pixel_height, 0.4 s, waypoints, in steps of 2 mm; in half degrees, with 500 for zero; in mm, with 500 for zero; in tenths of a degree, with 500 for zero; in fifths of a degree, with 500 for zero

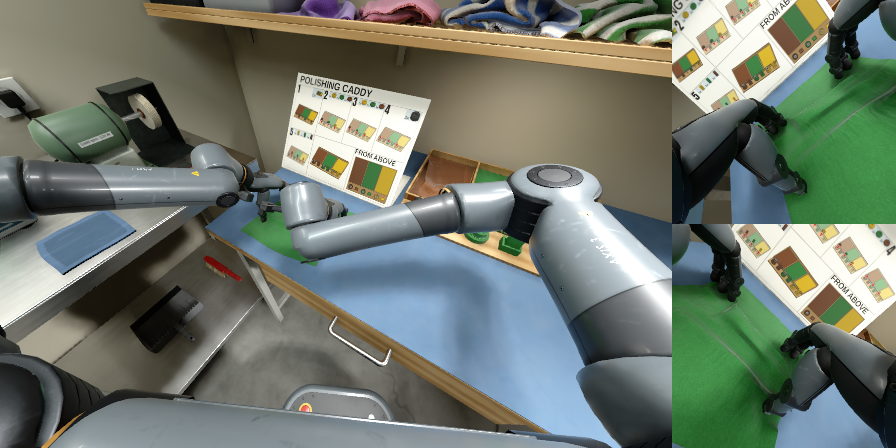R -31 462 386, 0 100 1, 39 -1 92, 78, tips 17 0 124, 28 94 125, 6 94 125, -17 94 121. L -173 462 473, 2 100 0, -63 2 -78, 85, tips 17 5 124, 28 -98 125, 6 -95 124, -17 -97 121. Base. Head 5 49. Camera 1298, 0 75 66, 100 0 0

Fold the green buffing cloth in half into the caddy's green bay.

R324228416500500500518t500485497i500509499m500517499r499509499 L277206416500500500511t500511496i500494499m500483499r500493500 B500500500
